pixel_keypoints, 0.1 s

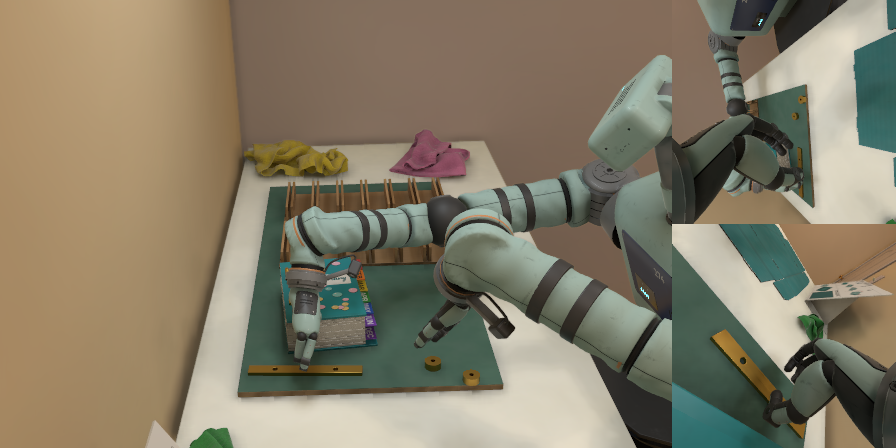R -50 218 1299, -11 89 44, -4 44 -90, 18, tips 13 18 90, 14 61 91, 5 36 62. L 119 145 1062, -53 72 45, -47 19 -86, 26, tips 13 -20 105, 20 -59 105, 6 -59 105. Base. Camera 800, -3 -90 -44

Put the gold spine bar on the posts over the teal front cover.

R475609502469693503467716500t500500500i500500499m500500501 L646569500582674498597655502t500500500i500499500m500500500 B500500500
